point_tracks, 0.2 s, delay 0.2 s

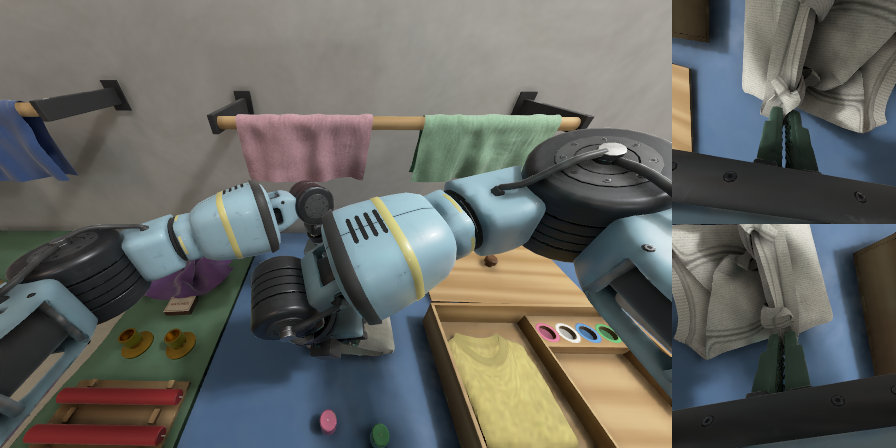R 24 202 402, 40 57 71, 92 -25 -31, 4. L 33 125 504, 38 79 48, -92 26 30, 5. Base. Head 0 38. Camera 482, 0 -79 -61
0: (317.9, 317.4, 0.316)
1: (342.1, 336.4, 0.405)
2: (354.5, 335.1, 0.398)
10: (328.6, 237.8, 0.447)
11: (344.5, 279.4, 0.508)
12: (355.1, 277.3, 0.500)
base: (0.000, 0.000, 0.000)
head: (0.001, 0.661)

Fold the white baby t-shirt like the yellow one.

0: (296.4, 324.2, 0.336)
1: (327.3, 341.2, 0.423)
2: (336.9, 340.1, 0.416)
10: (313.4, 246.3, 0.466)
11: (331.9, 285.4, 0.526)
12: (342.4, 283.1, 0.517)
head: (0.001, 0.663)
